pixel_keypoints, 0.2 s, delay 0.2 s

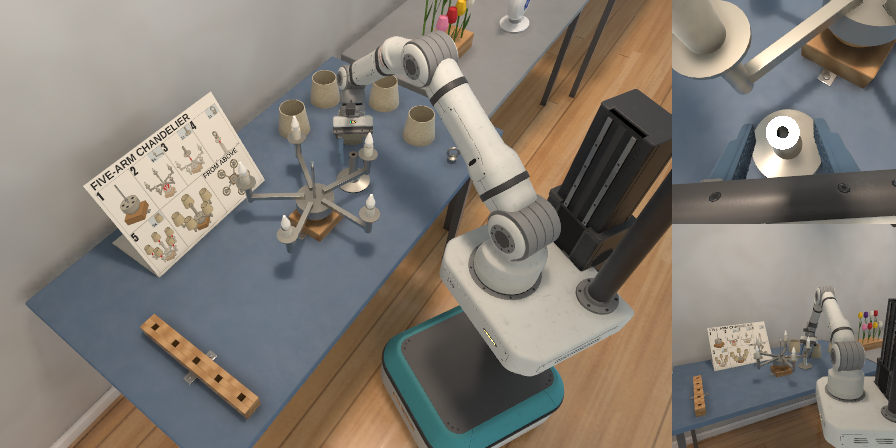R 50 -185 1487, 3 97 25, -100 2 1, 55. Base. Camera 1157, -2 -61 -79

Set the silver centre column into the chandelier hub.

R516343502521407502511407501
